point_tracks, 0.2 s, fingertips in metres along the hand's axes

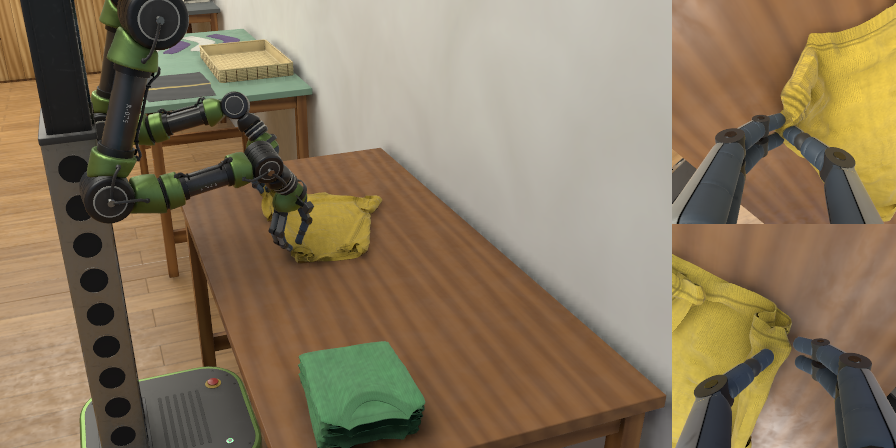R -105 42 1840, 2 90 43, -73 31 -61, 22, tips 0 -20 145, 12 19 146, -12 19 147. L -194 -103 2094, 2 90 43, 94 12 -32, 0, tips 0 7 146, 12 -7 148, -12 -7 147. Base. Camera 876, -3 -90 -43
0: (288.9, 194.5, 1.789)
1: (297.9, 237.5, 1.853)
2: (284.7, 243.0, 1.827)
3 thumb: (0.000, -0.020, 0.145)
4 index: (0.012, 0.019, 0.146)
5 middle: (-0.012, 0.019, 0.147)
10: (261.5, 144.0, 2.042)
11: (267.7, 185.8, 2.091)
12: (261.0, 185.0, 2.097)
13 thumb: (0.000, 0.007, 0.146)
14 index: (0.012, -0.007, 0.148)
15 middle: (-0.012, -0.007, 0.147)
base: (0.000, 0.000, 0.000)

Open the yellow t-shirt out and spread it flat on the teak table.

0: (289.6, 198.8, 1.795)
1: (298.7, 241.5, 1.858)
2: (285.4, 247.1, 1.833)
5 middle: (-0.012, 0.020, 0.146)
13 thumb: (0.000, -0.010, 0.137)
14 index: (0.012, 0.007, 0.141)
15 middle: (-0.012, 0.006, 0.141)
